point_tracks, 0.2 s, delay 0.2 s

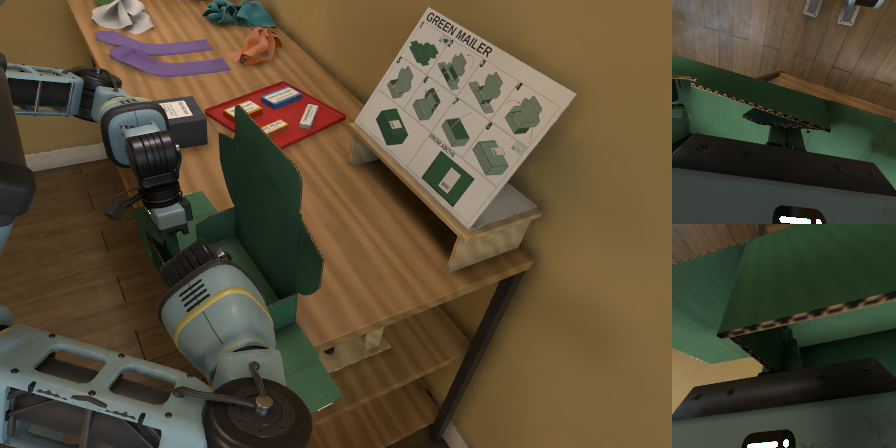R -130 177 887, 29 54 79, -52 -60 60, 2. L -299 68 978, 4 89 45, -53 -36 77, 0. Base. Camera 747, 12 -75 -65
0: (224.8, 297.9, 0.792)
1: (260.3, 333.0, 0.881)
2: (254.6, 323.4, 0.894)
10: (161.0, 200.8, 0.923)
11: (171.9, 257.6, 0.985)
12: (175.1, 262.2, 0.970)
base: (0.000, 0.000, 0.000)

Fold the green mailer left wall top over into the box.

0: (224.9, 298.4, 0.794)
1: (260.4, 333.1, 0.883)
2: (255.2, 324.3, 0.895)
10: (160.3, 166.6, 0.967)
11: (174.3, 220.8, 1.036)
12: (178.3, 225.6, 1.017)
